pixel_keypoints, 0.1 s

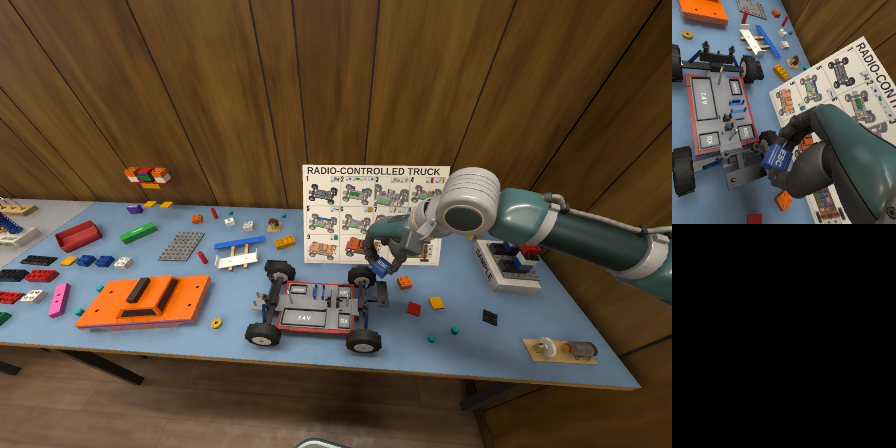R 98 84 477, 1 79 61, -69 -44 58, 25, tips 14 25 124, 23 66 125, 6 65 125, -10 43 56, -22 42 51. Base. Camera 1394, 0 -74 -67

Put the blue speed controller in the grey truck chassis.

R542485504543559515530550491t500516496i499493498m500490496r500500500l501500500
